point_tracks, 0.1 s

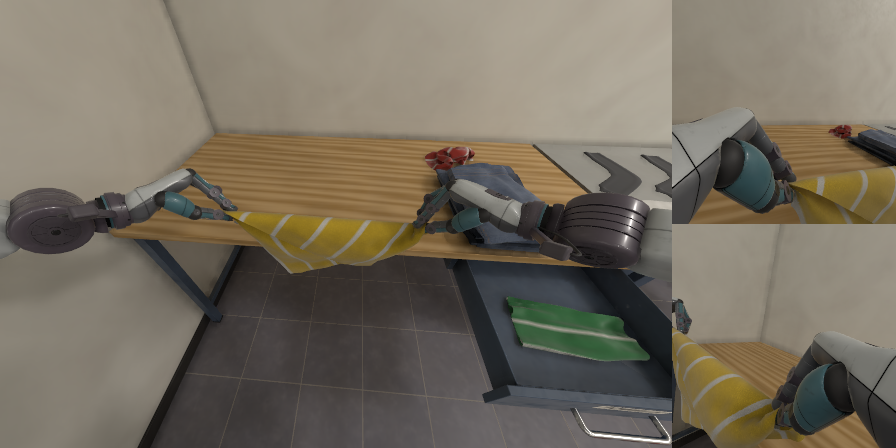R 191 -2 492, -56 41 72, -34 -91 25, 0, tips 18 48 154, 30 60 154, 6 63 154. L -248 -32 510, 71 37 60, -12 90 -42, 0, tips 18 -47 154, 30 -61 155, 5 -60 154. Base. Head 5 45. Camera 1326, 0 -71 -71
0: (477.7, 194.6, 0.406)
1: (423.9, 226.2, 0.489)
2: (419.9, 218.0, 0.494)
3: (0.018, 0.048, 0.154)
4: (0.030, 0.060, 0.154)
5: (0.006, 0.063, 0.154)
10: (164.7, 183.6, 0.438)
11: (224.6, 212.7, 0.506)
12: (227.4, 205.1, 0.514)
13: (0.018, -0.047, 0.154)
14: (0.030, -0.061, 0.155)
15: (0.005, -0.060, 0.154)
base: (0.000, 0.000, 0.000)
head: (0.087, 0.785)

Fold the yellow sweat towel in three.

0: (470.8, 202.9, 0.420)
1: (420.7, 232.9, 0.504)
2: (416.7, 224.9, 0.509)
3: (0.025, 0.082, 0.140)
4: (0.028, 0.042, 0.146)
5: (0.007, 0.054, 0.150)
10: (170.8, 192.2, 0.454)
11: (227.9, 219.7, 0.521)
12: (230.6, 212.2, 0.530)
13: (0.025, -0.080, 0.140)
14: (0.029, -0.041, 0.146)
15: (0.007, -0.051, 0.150)
